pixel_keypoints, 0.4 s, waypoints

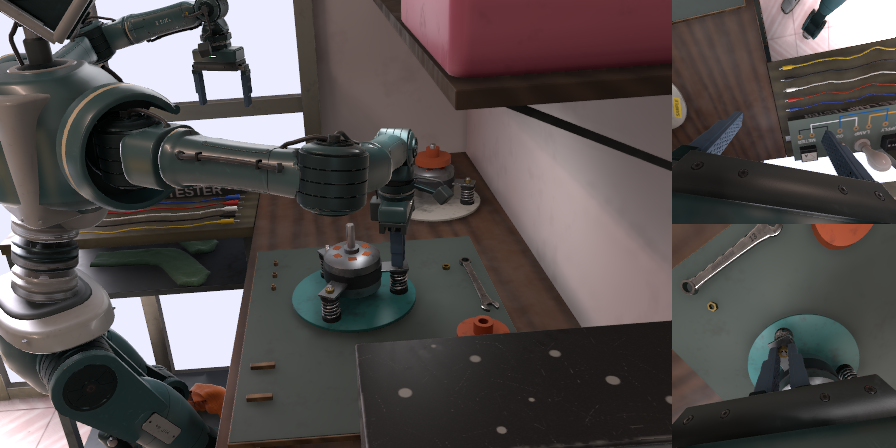R 112 59 1149, 7 90 43, -22 43 -87, 13. L -259 -288 1486, 7 90 44, -93 -10 35, 110. Base. Camera 1455, -6 -90 -44

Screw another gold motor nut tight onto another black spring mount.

R559458500567545492554551509 L381237500 B500500500
